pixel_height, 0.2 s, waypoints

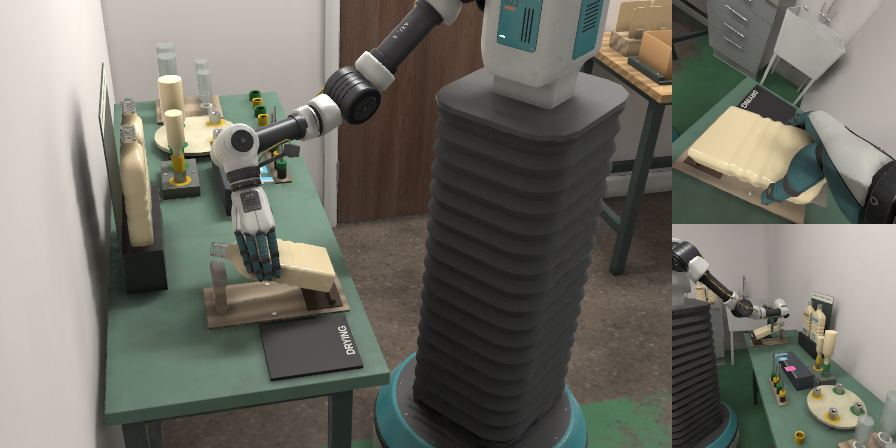R -117 872 1273, 13 99 4, 22 1 -98, 96, tips 14 -12 123, 20 105 123, 4 105 125, -12 106 122, -28 105 102. Base. Camera 987, 1 53 85, 100 -1 0

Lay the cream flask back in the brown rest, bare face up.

R269259103500500500491t498536503i500484504m500493501r500495501l501498501 B500500500
